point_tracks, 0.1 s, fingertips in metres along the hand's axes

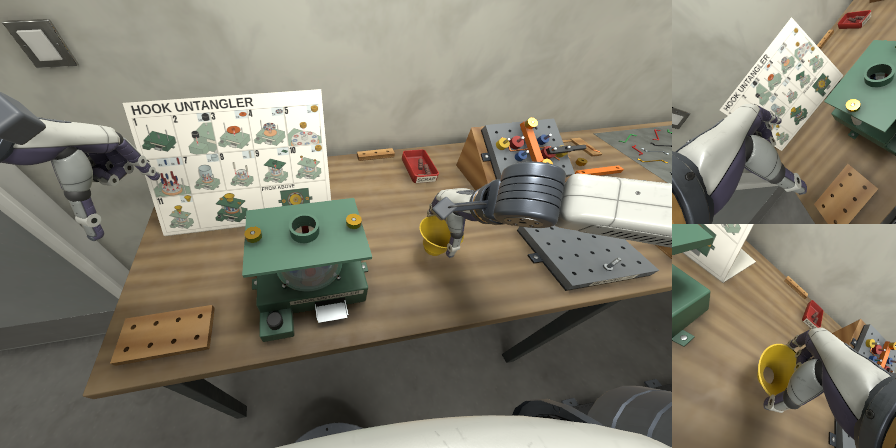R 218 17 565, 0 66 75, -16 -74 65, 59, tips 15 -3 124, 16 97 126, 7 45 63, -10 42 56, -22 42 51. L -287 -35 372, 0 66 75, -18 74 -65, 71, tips 15 12 123, 15 -104 124, 6 -44 74, -10 -40 66, -22 -39 60. Base. Head -10 49. Camera 523, 0 -66 -75
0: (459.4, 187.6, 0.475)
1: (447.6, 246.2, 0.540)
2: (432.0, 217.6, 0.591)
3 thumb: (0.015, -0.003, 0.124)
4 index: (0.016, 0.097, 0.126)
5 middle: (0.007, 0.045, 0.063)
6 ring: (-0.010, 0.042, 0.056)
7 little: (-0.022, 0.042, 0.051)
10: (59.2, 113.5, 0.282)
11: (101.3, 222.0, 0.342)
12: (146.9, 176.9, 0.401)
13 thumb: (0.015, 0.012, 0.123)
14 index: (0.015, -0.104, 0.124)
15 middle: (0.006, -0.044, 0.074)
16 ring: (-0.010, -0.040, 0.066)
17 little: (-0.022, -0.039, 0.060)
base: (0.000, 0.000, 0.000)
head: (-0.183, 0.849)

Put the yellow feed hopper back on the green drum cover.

0: (458.7, 165.7, 0.436)
1: (443.3, 228.9, 0.505)
2: (429.8, 205.2, 0.546)
3 thumb: (0.015, 0.010, 0.126)
4 index: (0.016, 0.086, 0.128)
10: (58.6, 113.6, 0.281)
11: (101.0, 222.1, 0.342)
12: (146.5, 177.0, 0.401)
13 thumb: (0.015, 0.011, 0.123)
14 index: (0.015, -0.106, 0.123)
17 little: (-0.021, -0.039, 0.060)
head: (-0.185, 0.849)
